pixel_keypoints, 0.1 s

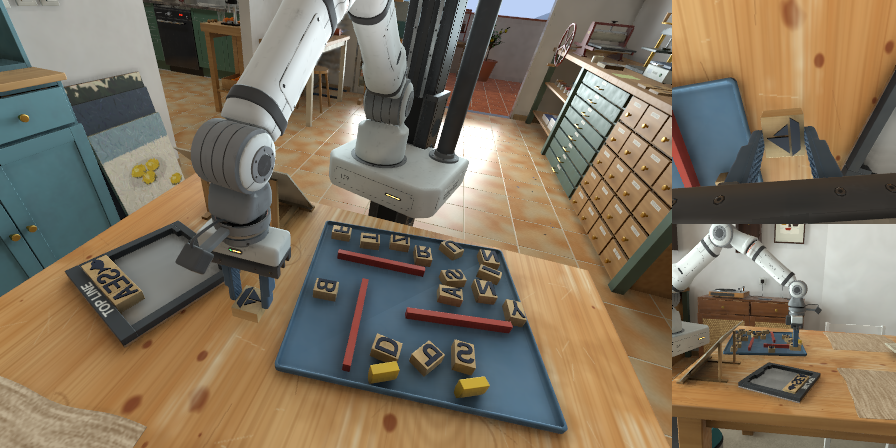R -128 106 477, -8 81 59, -96 -21 16, 41. Base. Camera 460, 8 -80 -59

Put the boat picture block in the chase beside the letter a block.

R379505502401613487380587515 B500500500
